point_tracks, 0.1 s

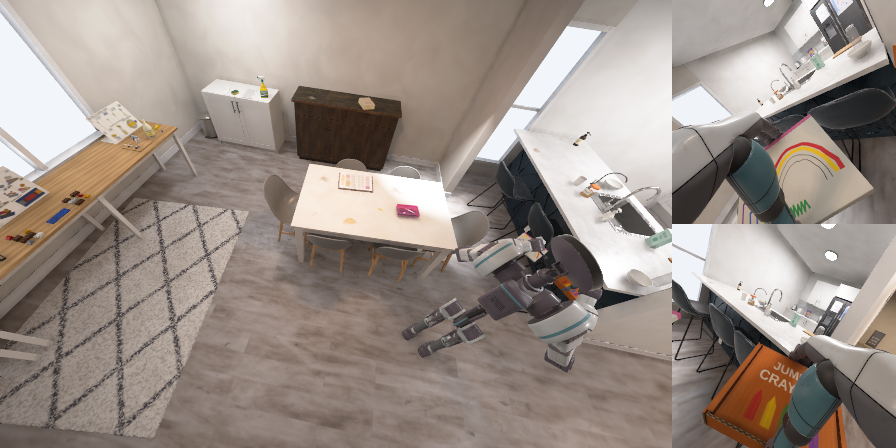R 1683 433 1584, 15 37 92, 91 -41 2, 119, tips 22 -21 148, 30 136 149, 6 135 153. L 1528 179 1763, 13 37 92, -83 55 -10, 119, tips 22 26 145, 31 -138 149, 7 -138 153. Base. Camera 1660, 8 -60 -79
0: (588.0, 282.0, 1.474)
1: (564.2, 288.3, 1.583)
2: (581.7, 280.1, 1.586)
3: (0.022, -0.021, 0.148)
4: (0.030, 0.136, 0.149)
5: (0.006, 0.135, 0.153)
10: (540.0, 241.3, 1.652)
11: (522.6, 250.7, 1.756)
12: (535.7, 240.8, 1.770)
13: (0.022, 0.026, 0.145)
14: (0.031, -0.138, 0.149)
15: (0.007, -0.138, 0.153)
base: (0.000, 0.000, 0.000)

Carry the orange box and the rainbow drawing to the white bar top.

0: (588.1, 282.1, 1.471)
1: (564.4, 288.4, 1.580)
2: (581.9, 280.1, 1.582)
3: (0.020, -0.010, 0.150)
4: (0.029, 0.123, 0.153)
5: (0.006, 0.123, 0.155)
10: (540.1, 241.3, 1.649)
11: (522.6, 250.7, 1.753)
12: (535.8, 240.8, 1.766)
13: (0.020, 0.017, 0.147)
14: (0.030, -0.123, 0.153)
15: (0.006, -0.124, 0.154)
base: (-0.001, 0.000, 0.000)
